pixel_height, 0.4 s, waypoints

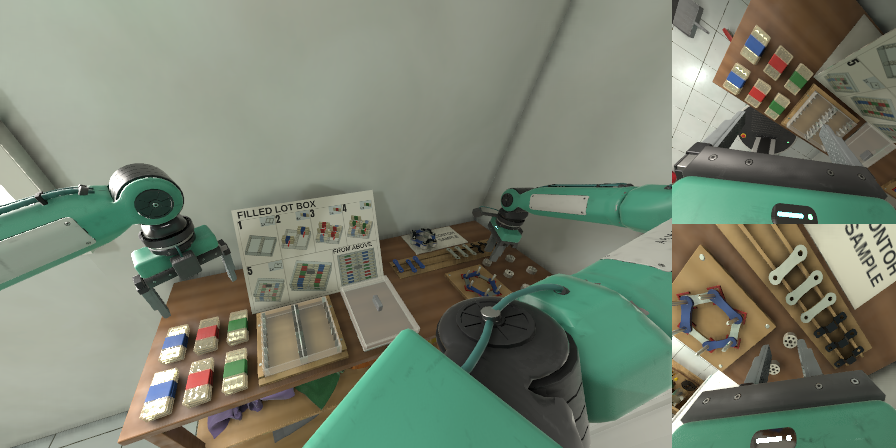R 534 528 570, -1 100 -1, 22 1 98, 39. L -261 354 276, 0 100 0, 73 0 69, 110. Base. Camera 589, 0 58 82, 100 0 0

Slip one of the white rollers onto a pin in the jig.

R490254043500508499500 L199290235500500500500
